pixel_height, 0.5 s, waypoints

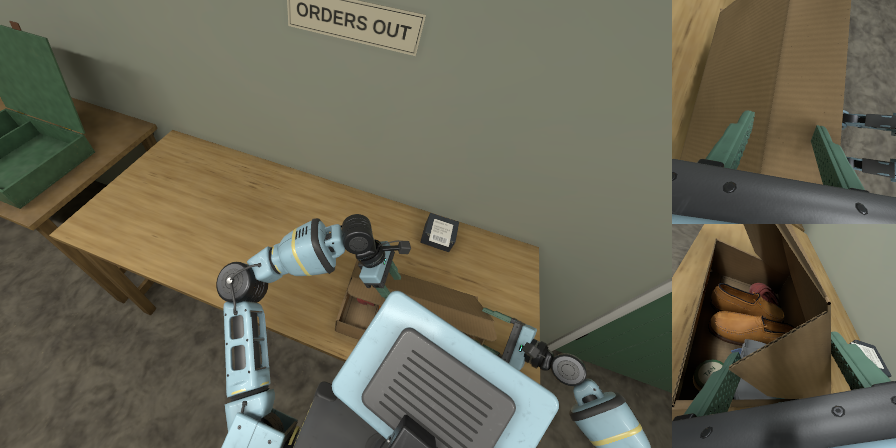R 465 875 321, -70 38 61, 27 -65 71, 87. L 198 769 385, 54 82 -22, -35 -2 -93, 60. Base. Camera 1071, 5 79 61, 100 -6 0

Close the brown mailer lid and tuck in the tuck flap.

R481326198499500501497 L391286270501500501499 B500500500
